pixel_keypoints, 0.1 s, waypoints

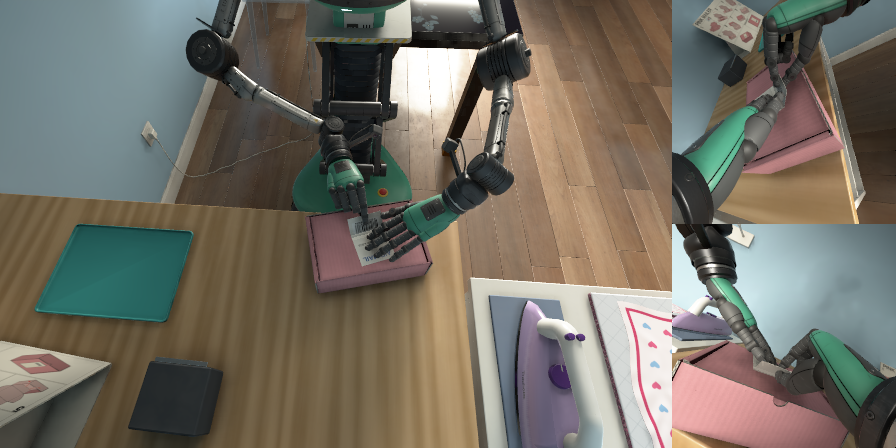R 61 -13 749, 29 93 21, 2 21 -98, 0, tips 15 40 123, 17 52 125, 7 45 63, -10 43 56, -22 41 51. L 170 22 773, 1 48 88, 95 -28 14, 31, tips 55 -104 74, 27 -144 96, 5 -156 98, -18 -145 97, -40 -122 85. Base. Camera 1551, -2 -47 -88

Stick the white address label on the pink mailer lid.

R511408493526487493527490493t500494500i500506500m500500501r500500500l501499501 L584476511582511509567519514t500500500i500500501m498512513r500502503 B500500500
